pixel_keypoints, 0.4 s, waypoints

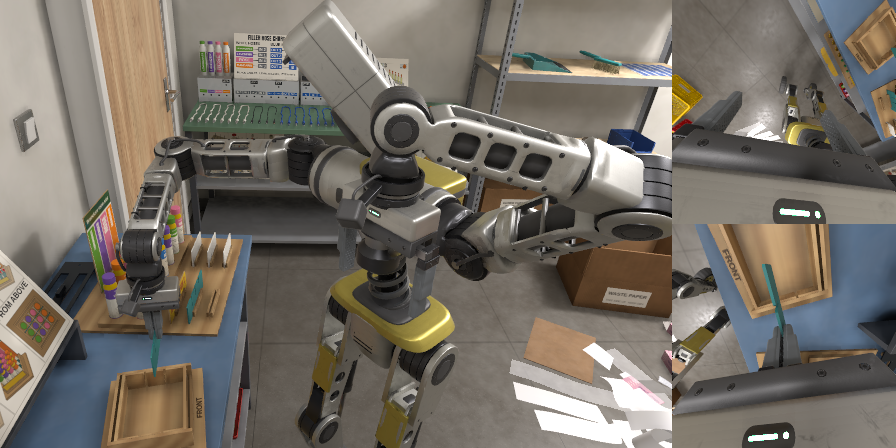R -369 220 1026, -5 86 51, -98 6 -20, 2. L 55 73 628, -6 87 50, -67 -40 62, 110. Base. Camera 865, 6 -87 -50

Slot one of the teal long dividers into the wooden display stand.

R292649413307720417297722418 L553457500507550500583624500 B500500500
